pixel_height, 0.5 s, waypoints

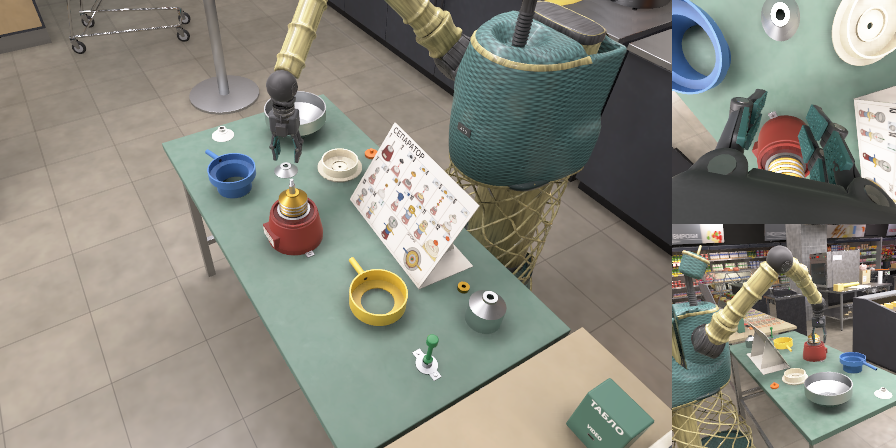R -148 999 1304, 0 100 -1, 99 0 -17, 54. Base. Camera 1192, 0 71 70, 100 0 0

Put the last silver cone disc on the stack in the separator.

R285155068501500500500 B500500500
